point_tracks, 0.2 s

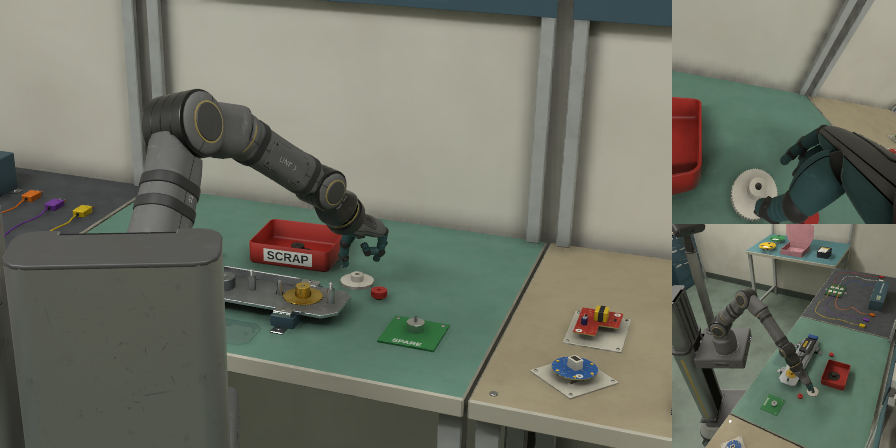R 42 59 1881, -14 75 65, 92 -15 37, 29, tips 13 11 105, 13 68 105, 5 36 62. Base. Camera 1664, 0 -93 -38
0: (371.2, 203.8, 1.803)
1: (346.5, 260.4, 1.872)
2: (373.0, 255.7, 1.890)
3: (0.013, 0.011, 0.105)
4: (0.013, 0.068, 0.105)
5: (0.005, 0.036, 0.062)
base: (0.000, 0.000, 0.000)

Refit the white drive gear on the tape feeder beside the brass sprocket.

0: (370.1, 208.0, 1.809)
1: (347.2, 263.9, 1.879)
2: (370.3, 259.8, 1.895)
3: (0.013, 0.015, 0.105)
4: (0.013, 0.063, 0.105)
5: (0.005, 0.037, 0.062)
